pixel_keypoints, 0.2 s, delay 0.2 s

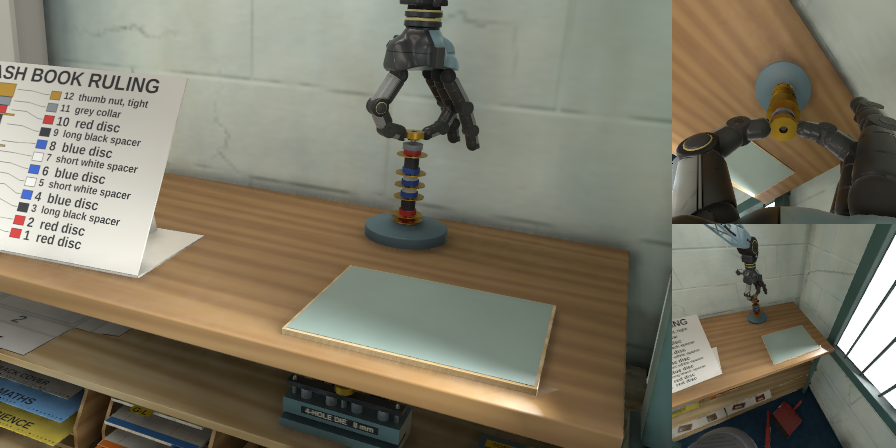R 130 -144 1115, -4 95 32, 93 -8 36, 30, tips 0 -28 157, 30 95 176, 0 25 160, -30 96 176. Base. Camera 385, 5 -95 -32

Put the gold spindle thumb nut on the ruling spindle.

R582261501565370512585372490t500504499i500500500m500492497r500500500 B500500500
